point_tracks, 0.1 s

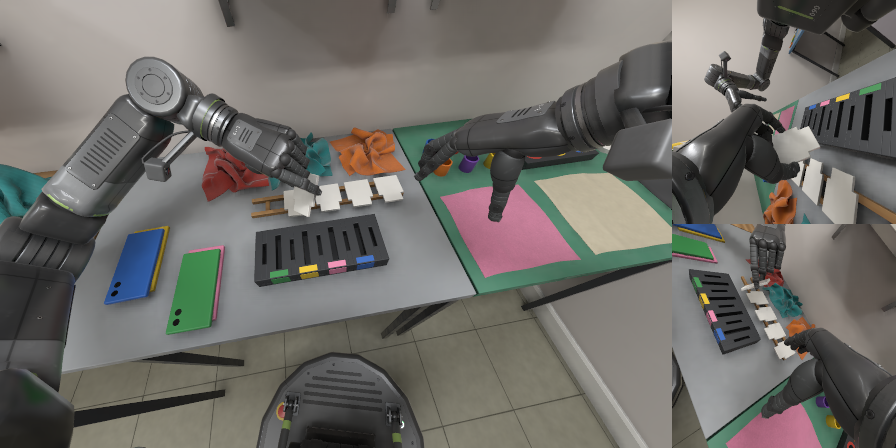R 179 -48 332, 3 55 84, -70 -58 41, 96, tips 15 -12 123, 21 106 124, 4 106 125, -13 107 122, -28 104 102. L -59 -67 395, 54 33 78, -71 -33 63, 34, tips 15 -13 124, 15 -80 125, 6 -45 63, -10 -43 56, -22 -42 51. Base. Head 5 42. Camera 407, -2 -55 -83
0: (504.9, 112.8, 0.231)
1: (494.5, 212.8, 0.308)
2: (421.9, 171.4, 0.355)
3: (0.015, -0.012, 0.123)
4: (0.021, 0.106, 0.124)
5: (0.004, 0.106, 0.125)
6: (-0.013, 0.107, 0.122)
7: (-0.028, 0.104, 0.102)
10: (243.6, 143.8, 0.302)
11: (292.7, 181.7, 0.412)
12: (311.6, 188.4, 0.378)
13: (0.015, -0.013, 0.124)
14: (0.015, -0.080, 0.125)
15: (0.006, -0.045, 0.063)
16: (-0.010, -0.043, 0.056)
17: (-0.022, -0.042, 0.051)
base: (0.000, 0.000, 0.000)
head: (0.087, 0.733)

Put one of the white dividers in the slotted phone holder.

0: (504.7, 112.8, 0.231)
1: (494.4, 212.8, 0.308)
2: (421.8, 171.5, 0.355)
10: (250.5, 152.0, 0.301)
11: (305.7, 184.4, 0.403)
12: (318.2, 191.2, 0.377)
13: (0.016, -0.037, 0.120)
14: (0.017, -0.058, 0.121)
16: (-0.011, -0.043, 0.055)
head: (0.086, 0.732)
